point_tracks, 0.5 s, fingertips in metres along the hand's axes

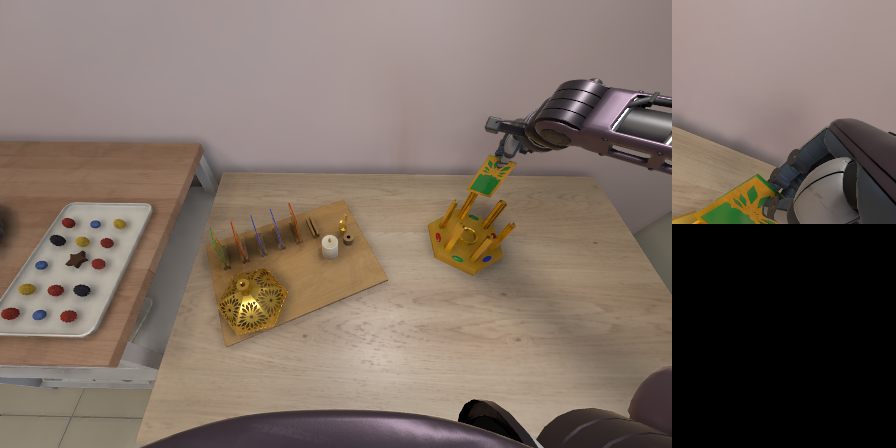R 323 -124 562, 0 53 85, 38 -78 49, 0, tips 13 33 104, 20 44 106, 5 45 105, -9 36 47, -18 35 43. Base. Head 0 56. Camera 627, 0 -56 -83
0: (537.1, 105.1, 0.461)
1: (500.1, 162.8, 0.557)
2: (501.1, 155.9, 0.567)
3 thumb: (0.013, 0.033, 0.104)
4 index: (0.020, 0.044, 0.106)
5 middle: (0.005, 0.045, 0.105)
6 ring: (-0.009, 0.036, 0.047)
7 little: (-0.018, 0.035, 0.043)
base: (0.000, 0.000, 0.000)
head: (-0.001, 0.976)

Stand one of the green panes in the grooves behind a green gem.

0: (549.9, 107.7, 0.467)
1: (511.2, 164.7, 0.563)
2: (513.3, 158.0, 0.572)
3 thumb: (0.014, 0.045, 0.100)
4 index: (0.018, 0.036, 0.103)
5 middle: (0.005, 0.039, 0.103)
6 ring: (-0.009, 0.035, 0.047)
